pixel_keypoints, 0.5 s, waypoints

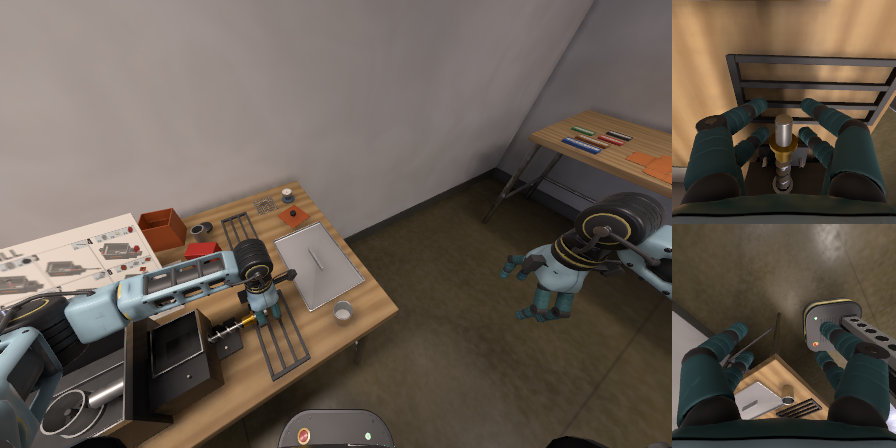R 389 146 480, 0 68 73, -12 73 -68, 74, tips 19 -45 131, 19 45 131, -19 45 131, -19 -45 131. L -188 231 617, -9 72 69, 52 63 -58, 34, tips 18 25 131, 19 -25 131, -19 -25 131, -19 25 131. Base. Head 0 47. Camera 670, 0 -68 -73

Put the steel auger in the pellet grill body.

R726554500676575496693634504t500500500i500500500m500500500r500500500 L423592500432636507427617493t500491500i500508500m500508500r500492500 B500500500
